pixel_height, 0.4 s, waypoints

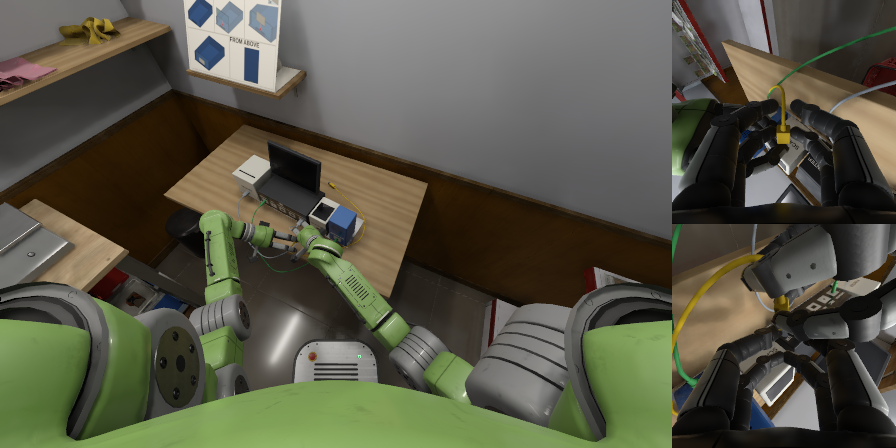R -115 705 414, -35 65 67, -60 -71 37, 3, tips 18 -8 146, 18 11 146, -18 4 146, -18 -6 145. L -154 718 366, 78 62 5, -59 70 41, 12, tips 19 14 146, 18 -14 147, -18 -16 147, -18 15 147. Base. Camera 808, 0 85 53, 100 0 0

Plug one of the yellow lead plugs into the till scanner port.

R303231103500500500497t500501500i500498499m500498499r500502499 L292244090500500500491t500495500i500505500m500503499r500497500 B500500500
